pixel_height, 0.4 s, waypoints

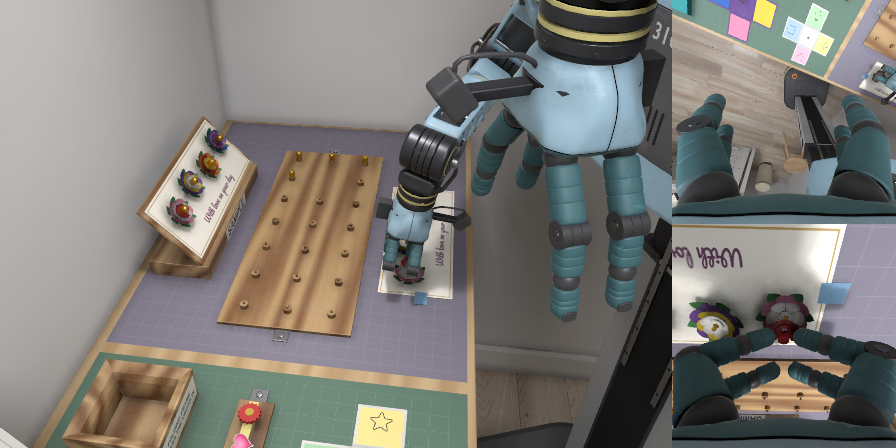R 85 693 766, -17 99 3, -13 0 -99, 14, tips 19 -15 109, 19 16 109, -19 11 108, -19 -12 108. L 138 275 338, 0 100 0, -20 0 98, 112, tips 19 66 131, 19 -66 131, -19 -66 131, -19 66 131. Base. Camera 715, -1 62 78, 100 2 0

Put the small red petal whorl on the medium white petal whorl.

R396268012500497497486t500503499i500496497m500499500r500501500 L542228440500500500500 B500500500
